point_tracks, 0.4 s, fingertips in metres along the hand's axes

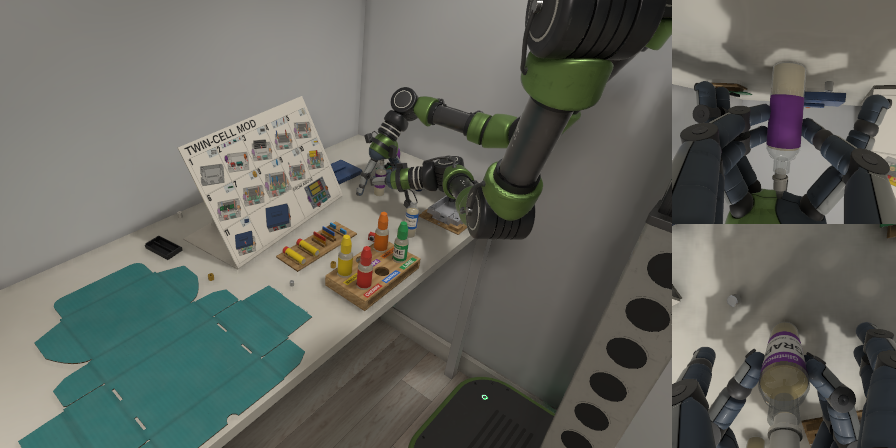R 128 -117 1393, -3 82 56, 81 -31 50, 126, tips 0 -75 145, 12 73 147, -12 74 147. L 132 -133 1378, -41 -11 91, -90 23 -38, 24, tips 0 22 146, 12 -19 146, -12 -20 146. Base. Camera 1545, 3 -82 -57
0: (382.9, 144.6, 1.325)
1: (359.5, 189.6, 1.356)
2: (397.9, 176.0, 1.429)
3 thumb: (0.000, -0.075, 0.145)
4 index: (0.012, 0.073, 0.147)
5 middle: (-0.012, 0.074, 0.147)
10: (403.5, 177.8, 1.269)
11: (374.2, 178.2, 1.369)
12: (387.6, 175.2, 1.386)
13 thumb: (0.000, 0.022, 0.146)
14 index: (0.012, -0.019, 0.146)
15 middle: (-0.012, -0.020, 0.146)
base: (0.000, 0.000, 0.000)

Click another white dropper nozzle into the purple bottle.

0: (383.0, 147.2, 1.330)
1: (359.8, 191.9, 1.361)
2: (398.0, 178.1, 1.435)
4 index: (0.012, 0.074, 0.146)
10: (403.4, 178.0, 1.269)
11: (376.4, 177.9, 1.372)
12: (385.2, 175.9, 1.383)
13 thumb: (0.000, 0.007, 0.141)
14 index: (0.012, -0.005, 0.141)
15 middle: (-0.012, -0.008, 0.142)
